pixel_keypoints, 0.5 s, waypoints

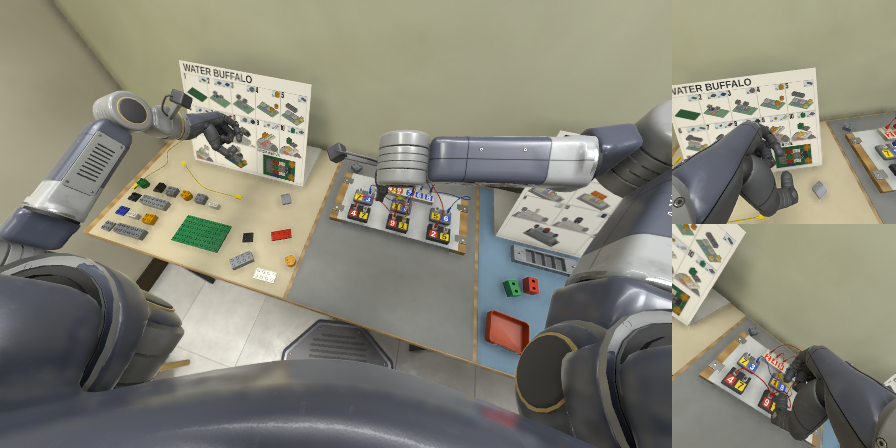R 108 -82 554, 0 50 87, 29 -83 47, 8, tips 18 30 106, 18 63 108, 6 43 74, -10 40 66, -21 39 60. L -256 -202 622, 50 47 73, -10 86 -49, 13, tips 17 -27 106, 17 -67 107, 6 -43 75, -10 -40 66, -21 -39 59. Base. Camera 669, 0 -49 -87

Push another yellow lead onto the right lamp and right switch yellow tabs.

R557389498544456496547439502t500499500i500500499m500500500r500500500l500500499 L363330499403392499406379499t500500500i500500500m500500500r501500499l501500500 B508537500
